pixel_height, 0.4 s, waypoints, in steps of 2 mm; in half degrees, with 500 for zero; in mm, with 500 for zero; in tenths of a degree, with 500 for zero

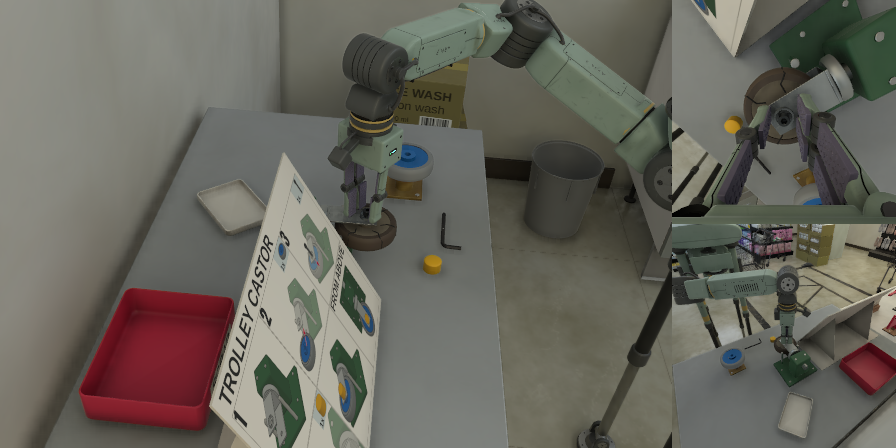R 69 710 918, 0 100 -1, -77 1 64, 27. Base. Camera 1653, 2 63 78, 100 -3 0

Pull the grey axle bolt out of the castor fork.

R364206471500500500473 B500500500
